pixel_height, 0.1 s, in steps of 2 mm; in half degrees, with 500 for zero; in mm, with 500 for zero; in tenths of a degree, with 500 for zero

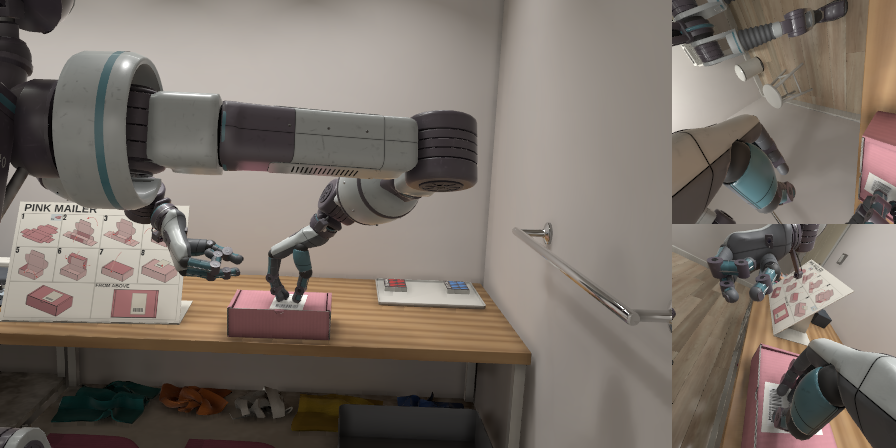R -94 433 1494, 0 100 -1, -91 0 42, 18, tips 22 39 153, 30 77 154, 6 76 154. L -209 340 1386, 97 22 7, 5 -47 88, 5, tips 22 -40 153, 24 -76 155, 9 -55 93. Base. Camera 1329, 1 17 98, 100 -3 0

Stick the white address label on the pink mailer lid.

R288295445500500500501t500500500i500501500 L232264494500500500501i500499500m500500500 B500500500
